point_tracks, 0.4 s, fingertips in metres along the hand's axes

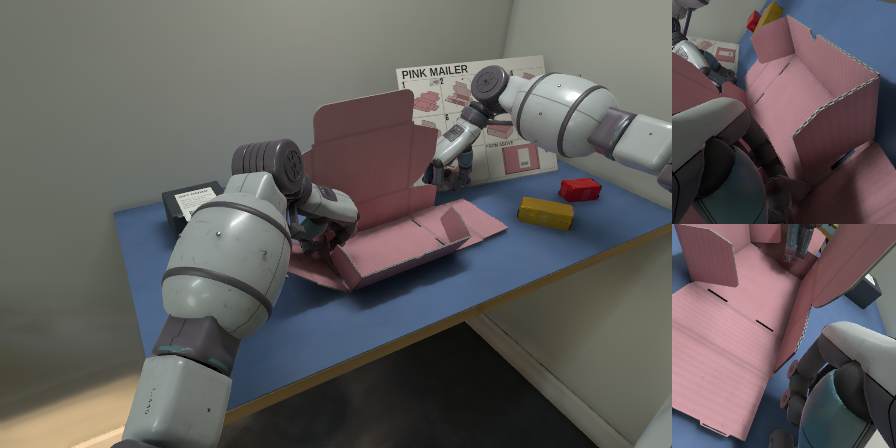R 249 -74 1075, 0 81 59, -91 24 -33, 0, tips 24 25 133, 29 40 103, 8 42 103. L -20 46 876, -14 65 74, -87 28 -41, 0, tips 23 -44 133, 28 -63 134, 9 -57 76. Base. Camera 541, 0 -84 -54
0: (449.0, 145.2, 1.004)
1: (444.8, 190.7, 1.078)
2: (437.7, 192.5, 1.071)
3 thumb: (0.024, 0.025, 0.133)
4 index: (0.029, 0.040, 0.103)
5 middle: (0.008, 0.042, 0.103)
10: (333.4, 204.1, 0.787)
11: (320.1, 248.7, 0.872)
12: (329.3, 245.5, 0.880)
13 thumb: (0.023, -0.044, 0.133)
14 index: (0.028, -0.063, 0.134)
15 middle: (0.009, -0.057, 0.076)
base: (0.000, 0.000, 0.000)

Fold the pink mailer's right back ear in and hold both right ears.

0: (444.5, 146.5, 1.005)
1: (440.9, 191.4, 1.081)
2: (433.7, 193.3, 1.074)
4 index: (0.029, 0.039, 0.103)
10: (331.8, 208.7, 0.795)
11: (319.4, 253.2, 0.879)
12: (328.5, 250.1, 0.887)
13 thumb: (0.027, -0.062, 0.124)
14 index: (0.032, -0.049, 0.124)
15 middle: (0.008, -0.055, 0.080)
